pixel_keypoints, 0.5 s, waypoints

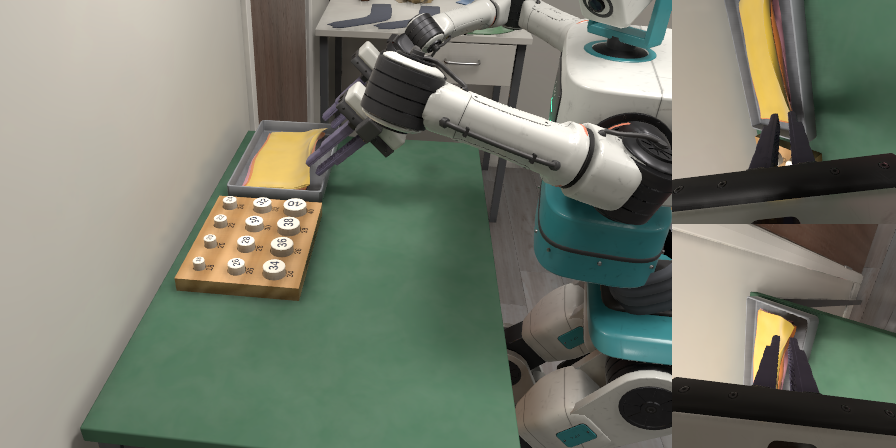R -8 -226 1352, -71 58 39, 70 64 32, 14. L -35 -113 1182, -70 50 52, 70 64 32, 14. Base. Camera 1468, 0 -83 -55

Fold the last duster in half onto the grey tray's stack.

R549266486502315487514333487 L542333484501399485488379485 B500500500
